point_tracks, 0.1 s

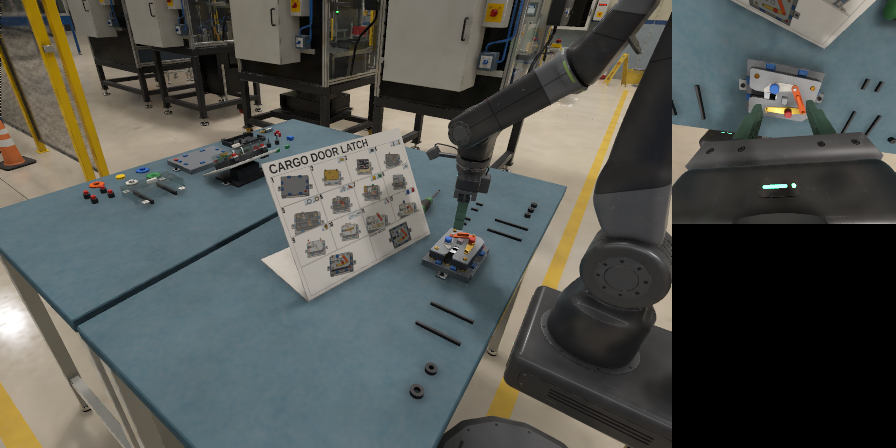R 294 -16 884, -2 85 52, 37 -48 80, 62. Base. Camera 553, 2 -86 -52
0: (469.7, 169.1, 0.822)
1: (457.3, 224.6, 0.851)
2: (460.8, 208.5, 0.917)
base: (0.000, 0.000, 0.000)

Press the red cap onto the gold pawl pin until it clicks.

0: (457.8, 163.2, 0.822)
1: (444.7, 223.0, 0.835)
2: (451.1, 199.7, 0.933)
